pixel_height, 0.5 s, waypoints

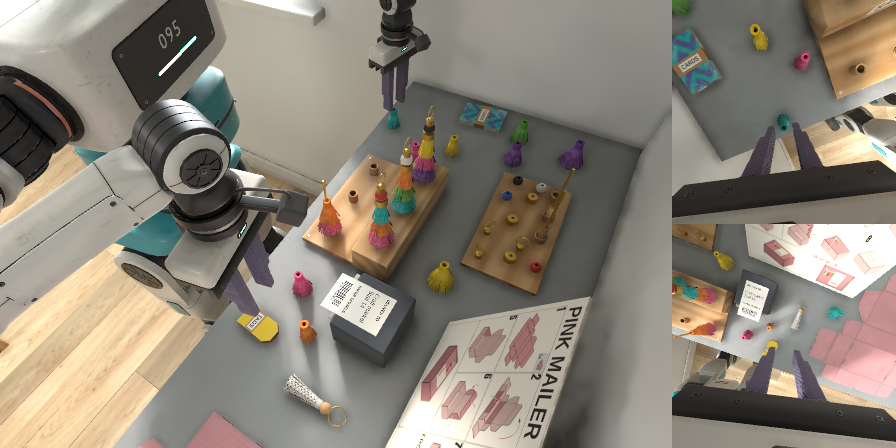R -146 491 254, 0 100 0, -35 0 -94, 33. L 88 691 876, 0 100 0, -74 0 -67, 33. Base. Camera 773, -7 81 59, 100 8 0

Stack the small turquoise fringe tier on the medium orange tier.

R255292282 L393109053501500499493 B500500500
